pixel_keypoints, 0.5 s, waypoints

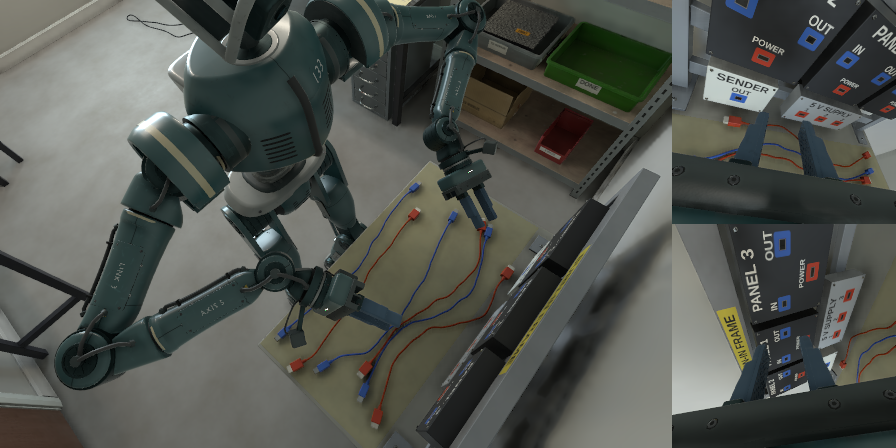R 89 165 645, 90 42 12, -29 37 88, 35. L 325 -11 831, 45 89 -3, -79 39 -47, 34. Base. Camera 945, -8 -47 -88

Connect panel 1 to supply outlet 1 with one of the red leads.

R514626584562673659538677627 L624448517644523552655503550 B500500500
